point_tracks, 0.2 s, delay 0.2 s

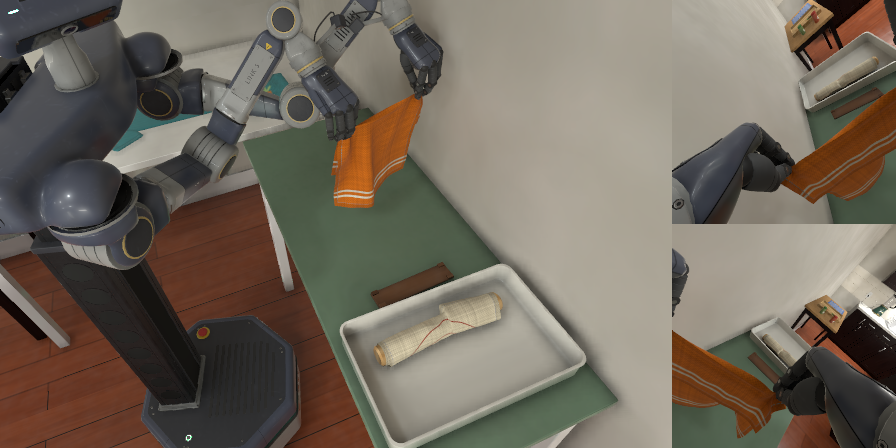R 23 -196 938, 16 62 77, 64 53 -56, 0, tips 14 45 123, 22 50 126, 3 49 126, -13 47 122, -28 49 109. L 186 -301 1024, 16 61 77, -64 -53 55, 0, tips 14 -46 123, 22 -52 126, 5 -51 127, -13 -47 122, -28 -49 110. Base. Camera 1681, -6 -69 -72
0: (336.9, 78.8, 0.846)
1: (342.8, 126.8, 0.944)
2: (349.1, 130.7, 0.933)
3: (0.014, 0.045, 0.123)
4: (0.022, 0.050, 0.126)
5: (0.003, 0.049, 0.126)
6: (-0.013, 0.047, 0.122)
7: (-0.028, 0.049, 0.109)
10: (416.3, 41.1, 0.931)
11: (414.0, 88.5, 1.029)
12: (420.5, 91.8, 1.018)
13: (0.014, -0.046, 0.123)
14: (0.022, -0.052, 0.126)
15: (0.005, -0.051, 0.127)
16: (-0.013, -0.047, 0.122)
17: (-0.028, -0.049, 0.110)
base: (0.000, 0.000, 0.000)

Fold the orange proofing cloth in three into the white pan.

0: (336.9, 79.5, 0.846)
1: (342.7, 127.5, 0.943)
2: (349.0, 131.5, 0.932)
3: (0.021, 0.083, 0.098)
4: (0.018, 0.024, 0.112)
5: (0.005, 0.035, 0.118)
6: (-0.013, 0.048, 0.122)
7: (-0.028, 0.050, 0.109)
10: (416.7, 41.0, 0.931)
11: (414.5, 88.4, 1.030)
12: (421.0, 91.6, 1.019)
13: (0.021, -0.083, 0.099)
14: (0.018, -0.025, 0.112)
15: (0.005, -0.035, 0.118)
base: (0.041, -0.118, -0.114)
